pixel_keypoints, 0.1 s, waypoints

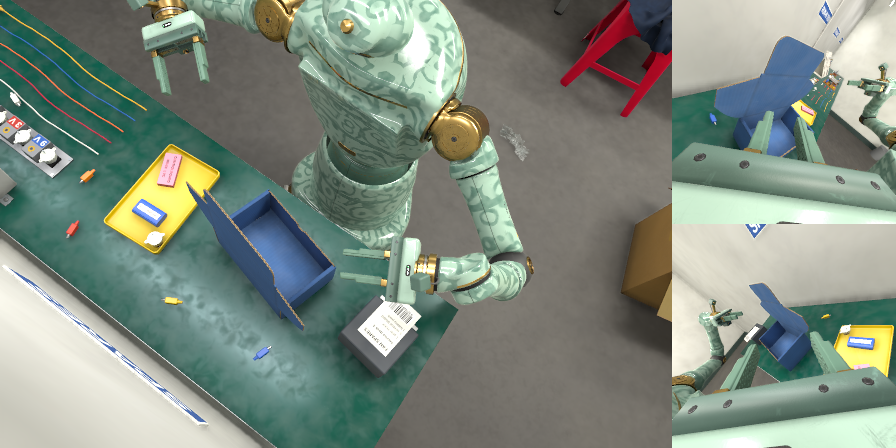R -290 -271 956, 22 97 -9, -95 24 20, 71. L 23 72 884, -97 -9 23, 13 -98 13, 30. Base. Camera 1078, 9 -38 -92

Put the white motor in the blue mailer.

R329208495358286491321305497 L570590485506552492500594490 B501500500
